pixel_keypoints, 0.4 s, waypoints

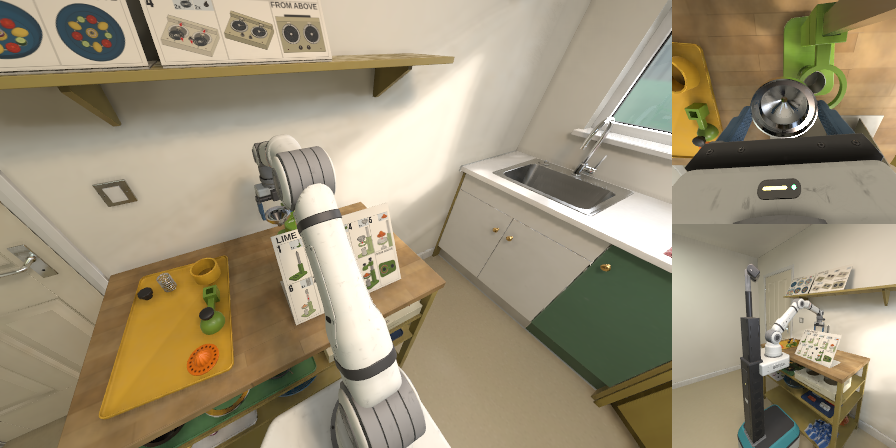R -218 -43 854, -1 77 63, 86 -32 40, 93. Base. Camera 726, 0 -78 -63

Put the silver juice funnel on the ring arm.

R449435526441483529466472523
